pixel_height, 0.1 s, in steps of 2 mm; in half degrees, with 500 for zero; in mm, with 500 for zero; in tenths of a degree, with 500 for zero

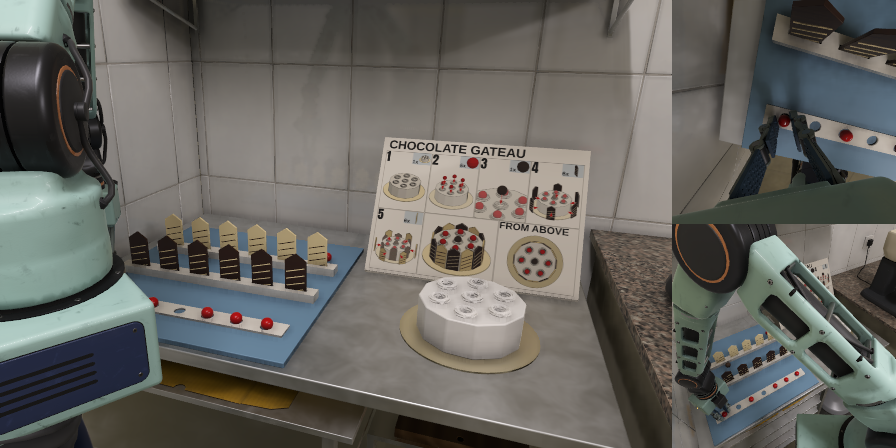R -424 415 822, 0 100 1, 98 0 22, 22. Base. Camera 1251, 1 33 94, 100 -2 0

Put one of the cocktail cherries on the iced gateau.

R099284418500500500495 B500500500
